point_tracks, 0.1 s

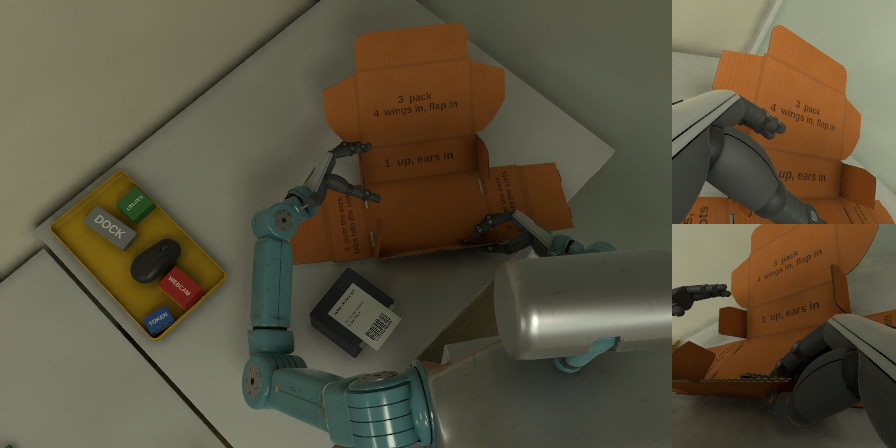R 286 36 1490, -90 33 28, -20 -90 39, 9, tips 15 37 124, 21 57 125, 4 65 125. L 64 -101 1451, 95 0 31, 15 88 -45, 96, tips 15 12 123, 21 -101 126, 4 -106 125. Base. Camera 2180, -1 -40 -92
0: (539.3, 221.3, 1.457)
1: (481.9, 247.8, 1.485)
2: (477.8, 234.5, 1.496)
3: (0.015, 0.037, 0.124)
4: (0.021, 0.057, 0.125)
5: (0.004, 0.065, 0.125)
10: (308.2, 169.2, 1.414)
11: (373.4, 196.5, 1.425)
12: (363.2, 145.4, 1.477)
13: (0.015, 0.012, 0.123)
14: (0.021, -0.101, 0.126)
15: (0.004, -0.106, 0.125)
base: (0.000, 0.000, 0.000)

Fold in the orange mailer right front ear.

0: (539.8, 220.4, 1.453)
1: (481.6, 245.0, 1.483)
2: (478.8, 235.8, 1.490)
3: (0.017, 0.042, 0.123)
4: (0.020, 0.053, 0.124)
5: (0.004, 0.063, 0.124)
13: (0.015, 0.013, 0.123)
14: (0.021, -0.106, 0.124)
